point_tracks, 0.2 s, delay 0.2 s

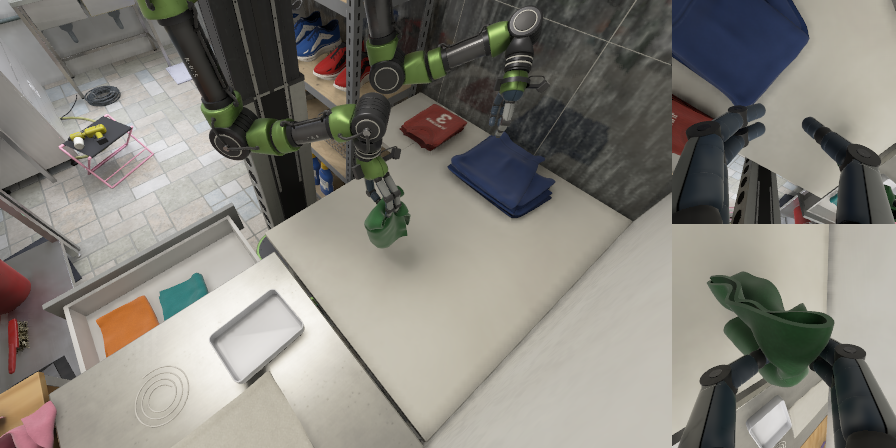R 126 -40 784, 39 85 36, 44 18 -88, 11, tips 0 -12 141, 12 15 146, -12 17 147. L 455 -273 881, 4 69 72, -23 71 -66, 40, tips 0 29 145, 12 -28 147, -12 -28 146. Base. Camera 1710, -2 -57 -82
0: (369.0, 162.9, 0.740)
1: (382.1, 206.2, 0.798)
2: (389.4, 207.9, 0.770)
3: (0.000, -0.012, 0.141)
4: (0.012, 0.015, 0.146)
5: (-0.012, 0.017, 0.147)
10: (512.6, 82.4, 0.795)
11: (498.2, 131.2, 0.861)
12: (495.8, 120.4, 0.901)
13: (0.000, 0.029, 0.145)
14: (0.012, -0.028, 0.147)
15: (-0.012, -0.028, 0.146)
base: (0.000, 0.000, 0.000)

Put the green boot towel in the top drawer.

0: (365.6, 161.4, 0.740)
1: (380.4, 205.1, 0.792)
2: (385.0, 206.1, 0.774)
3: (0.000, 0.003, 0.135)
4: (0.012, -0.002, 0.139)
5: (-0.012, -0.004, 0.138)
10: (509.7, 80.2, 0.793)
11: (495.7, 129.3, 0.859)
12: (493.5, 118.7, 0.899)
14: (0.012, -0.029, 0.146)
base: (-0.075, -0.054, 0.000)
